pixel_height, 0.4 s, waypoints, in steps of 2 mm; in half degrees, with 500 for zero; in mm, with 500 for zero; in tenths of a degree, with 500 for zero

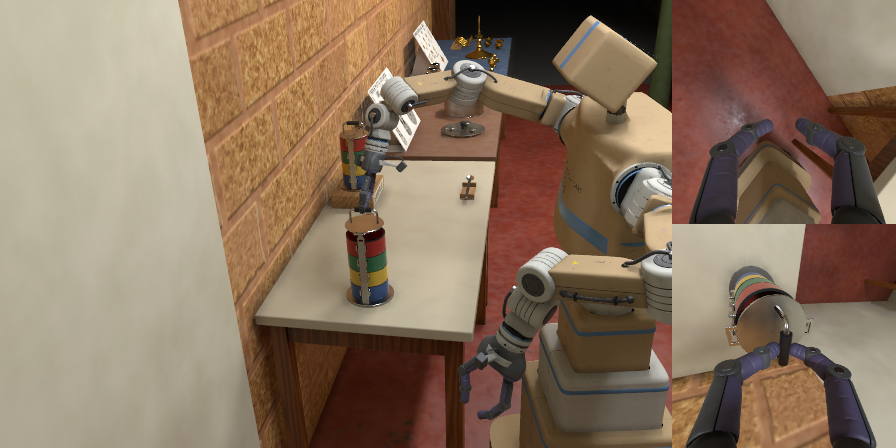R 9 718 1550, -28 92 -29, -20 -35 -92, 8, tips 0 -12 146, 0 13 146. L 184 862 952, -43 90 -2, -61 -28 74, 25, tips 0 21 145, 0 -20 146. Base. Camera 1722, -4 44 90, 100 9 0

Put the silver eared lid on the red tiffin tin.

R363213493500500500492t500516493i500477489 L474404430500500500501t500501500i500500500 B500500500
